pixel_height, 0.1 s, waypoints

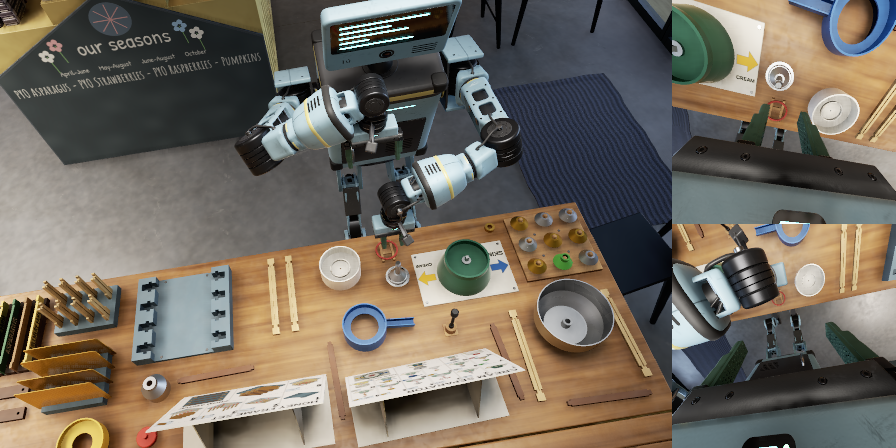R 13 975 851, 0 100 0, -99 0 -16, 110. L 59 1265 780, 0 100 0, -99 0 -16, 40. Base. Camera 1469, -7 83 56, 100 8 0

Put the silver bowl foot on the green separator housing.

R372157494500500500500 L392241205500500500500 B510510494
